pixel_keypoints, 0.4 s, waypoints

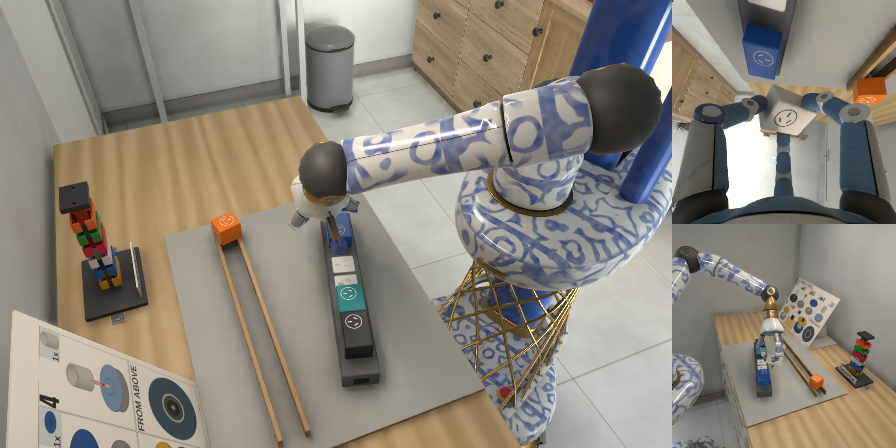R -32 -37 918, -9 11 99, -97 -22 -6, 45, tips 0 -30 145, 28 15 146, -27 15 146. Base. Camera 768, 0 -71 -71

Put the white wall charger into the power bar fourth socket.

R501442484506500471487467488t500506498i488496496m512495496
